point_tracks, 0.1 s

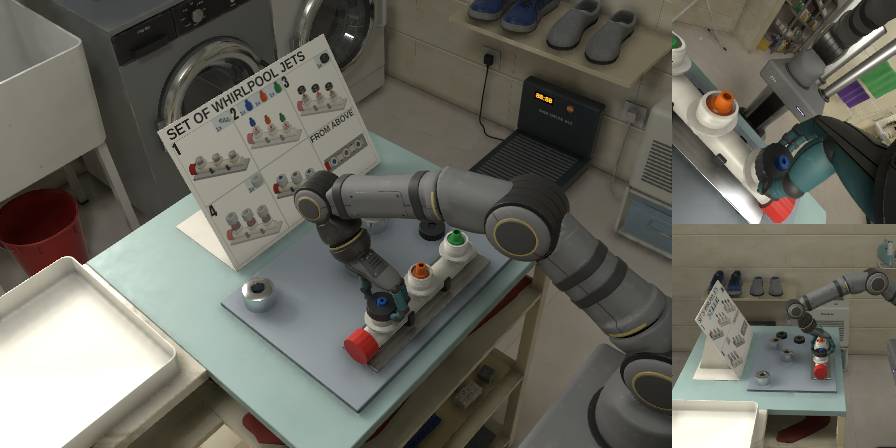R 78 129 1147, 6 71 70, 77 41 -48, 44, tips 13 7 104, 18 63 105, 4 64 105. Base. Camera 1849, -6 -71 -70
0: (382.6, 252.7, 1.063)
1: (367.8, 294.2, 1.163)
2: (399.9, 312.8, 1.132)
3: (0.013, 0.007, 0.104)
4: (0.018, 0.063, 0.105)
5: (0.004, 0.064, 0.105)
base: (0.000, 0.000, 0.000)

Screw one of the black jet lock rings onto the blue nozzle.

0: (382.4, 254.6, 1.066)
1: (371.3, 297.8, 1.162)
2: (396.0, 312.2, 1.138)
3: (0.014, 0.023, 0.103)
4: (0.017, 0.054, 0.104)
5: (0.003, 0.059, 0.104)
